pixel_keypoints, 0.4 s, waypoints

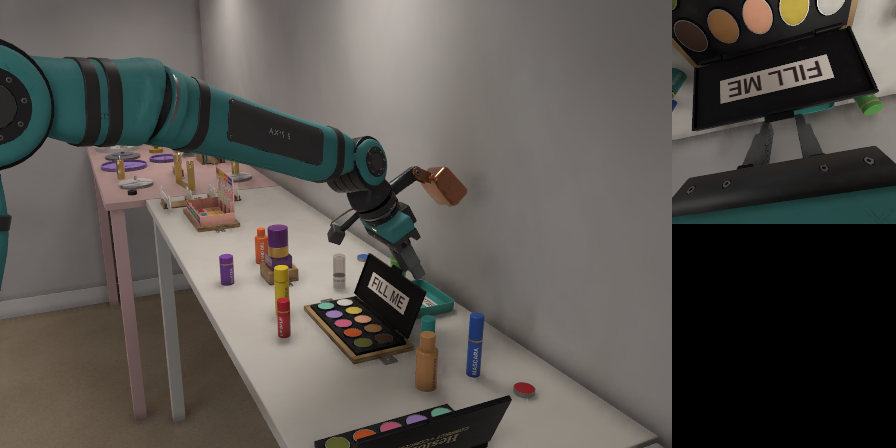R 133 77 1076, 46 77 45, -40 -27 87, 32. Camera 492, 0 -95 -30

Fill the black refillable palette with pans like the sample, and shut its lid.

R534484490571571491556555491
